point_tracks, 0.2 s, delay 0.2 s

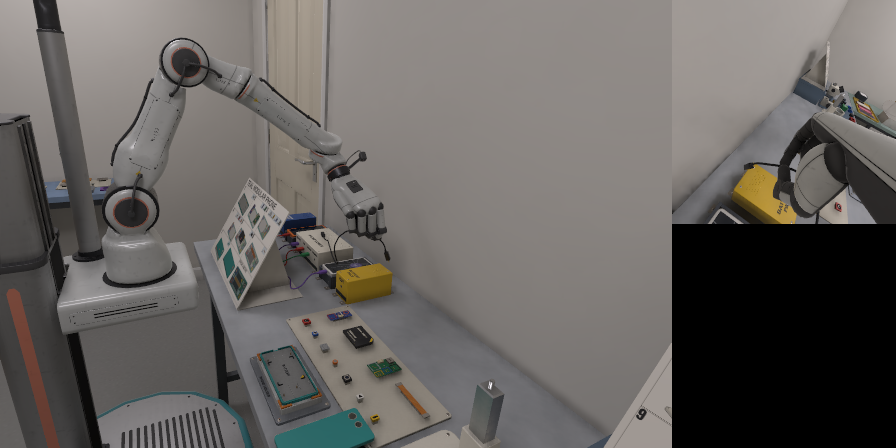R 98 45 1127, 16 90 41, 53 28 -80, 0, tips 24 58 154, 27 74 157, 9 64 89, -14 61 79, -31 59 72. Base. Camera 590, 4 -94 -33
0: (364.2, 199.9, 1.077)
1: (367.4, 237.6, 1.135)
2: (371.6, 239.8, 1.119)
3: (0.024, 0.058, 0.154)
4: (0.027, 0.074, 0.157)
5: (0.009, 0.064, 0.089)
6: (-0.014, 0.061, 0.079)
7: (-0.031, 0.059, 0.072)
base: (0.000, 0.000, 0.000)

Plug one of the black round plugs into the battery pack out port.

0: (350.6, 211.6, 1.076)
1: (353.7, 248.8, 1.134)
2: (357.8, 251.3, 1.117)
3: (0.025, 0.065, 0.151)
4: (0.028, 0.067, 0.153)
6: (-0.015, 0.061, 0.079)
7: (-0.030, 0.059, 0.072)
